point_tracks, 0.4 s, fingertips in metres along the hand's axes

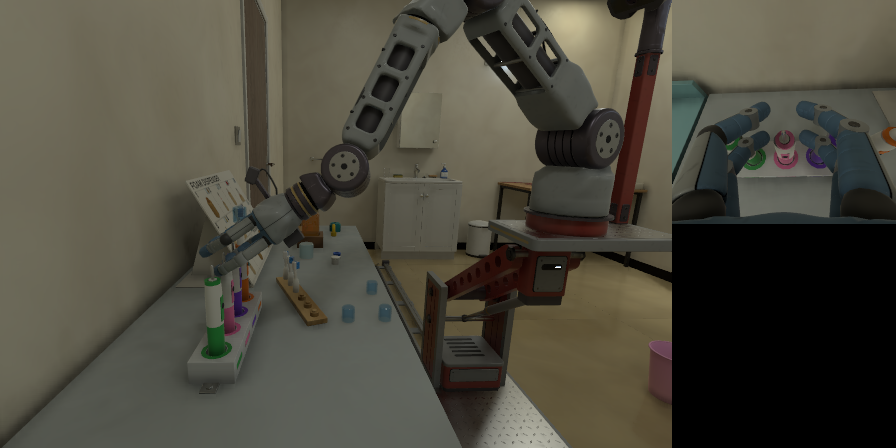R -193 52 591, -84 54 7, -5 -20 98, 27, tips 18 -22 147, 18 21 147, -18 25 146, -18 -25 146. Camera 347, 2 -98 -21
0: (278.3, 215.0, 0.583)
1: (214.3, 258.3, 0.568)
2: (222.1, 250.2, 0.614)
3 thumb: (0.018, -0.022, 0.147)
4 index: (0.018, 0.021, 0.147)
5 middle: (-0.018, 0.025, 0.146)
6 ring: (-0.018, -0.025, 0.146)

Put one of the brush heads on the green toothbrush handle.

0: (283.7, 207.2, 0.583)
1: (221.5, 252.6, 0.568)
2: (228.0, 244.4, 0.613)
5 middle: (-0.018, 0.025, 0.147)
6 ring: (-0.018, -0.024, 0.147)
